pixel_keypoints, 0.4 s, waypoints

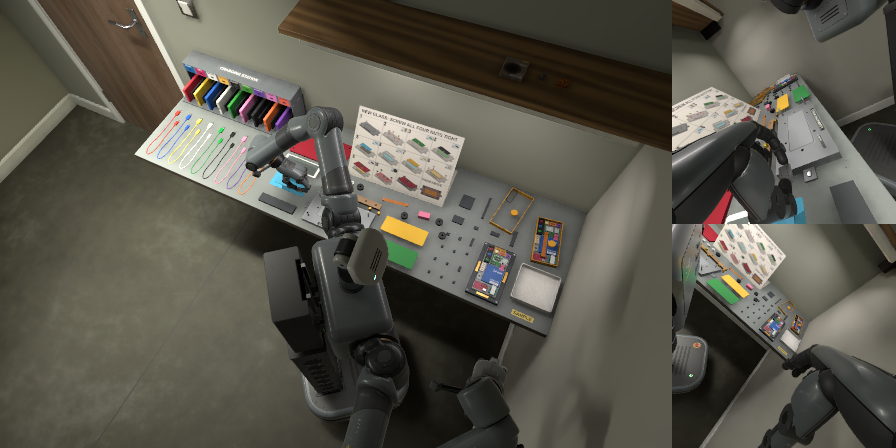R 325 380 1046, 9 67 74, 51 -66 54, 96, tips 17 -13 122, 29 106 123, 6 107 125, -18 107 121. L -133 -130 1712, 20 60 78, -94 -10 32, 9, tips 17 -28 108, 25 -62 109, 6 -44 66, -13 -41 59. Base. Camera 2304, -8 -47 -88

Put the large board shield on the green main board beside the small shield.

R648711500t500500500i500500500r500500500 L487410488498451471502450470t501498498i500504498m500500500r500500500 B500500500
